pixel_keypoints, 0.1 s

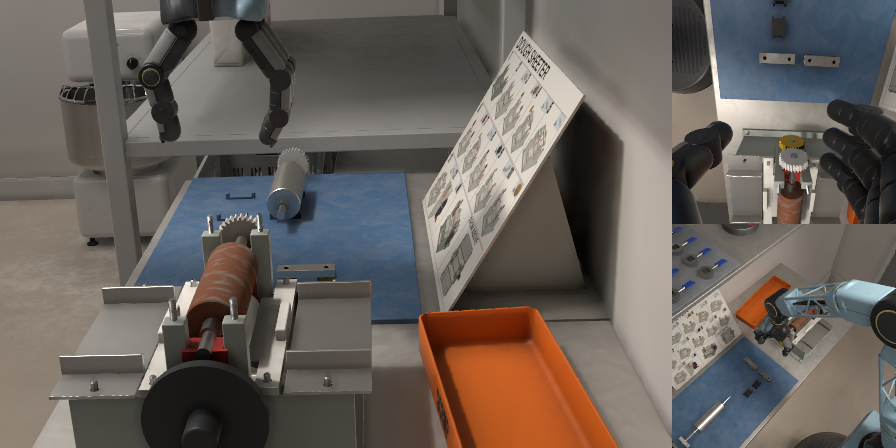R -124 -115 1082, 5 93 35, 100 -3 -5, 90, tips 0 -63 176, 30 49 178, 0 50 178, -30 51 178. Camera 503, -4 -94 -35

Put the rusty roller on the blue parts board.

R377186441342360443433355443t500511500i500495500m500495500r500495500
